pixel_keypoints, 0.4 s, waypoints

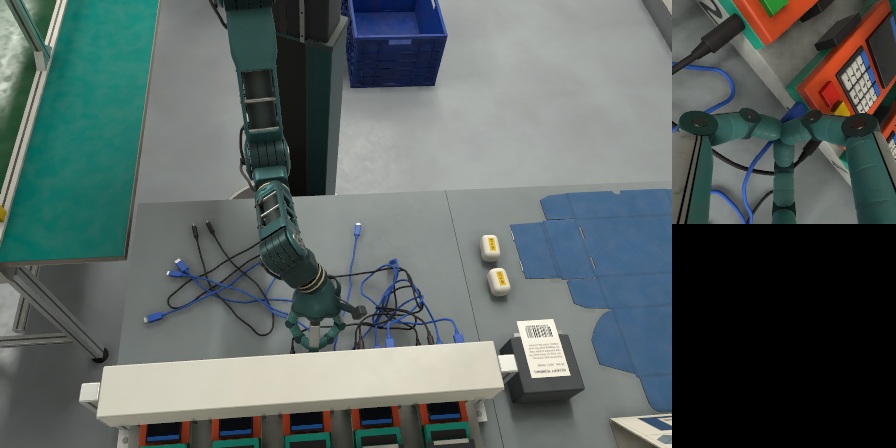R -43 246 1061, -5 91 40, -86 16 -48, 1, tips 0 -10 137, 4 2 135, -10 6 138. Base. Camera 1086, 4 -52 -85

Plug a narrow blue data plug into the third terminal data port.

R480604502480681501473684503t500509495i493496494m512493490 B500500500
